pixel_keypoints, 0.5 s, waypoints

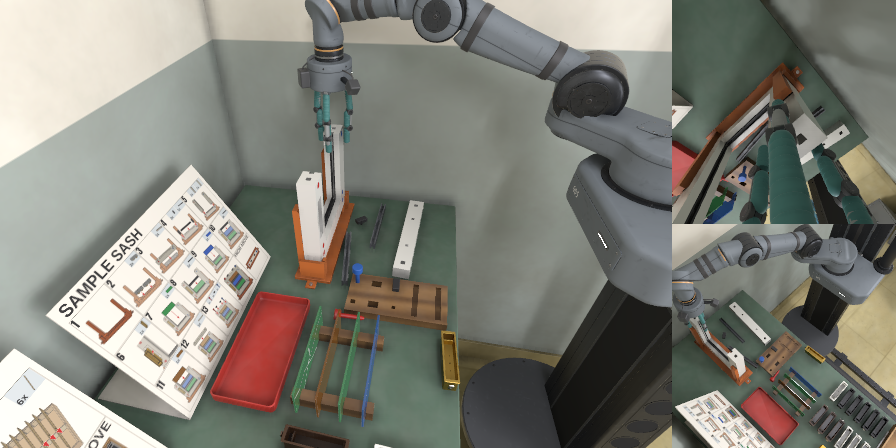R -10 -213 985, 3 77 64, 22 -63 75, 60. Base. Camera 1468, -3 -77 -64

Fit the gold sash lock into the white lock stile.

R493290486491374484499350490 B500500500
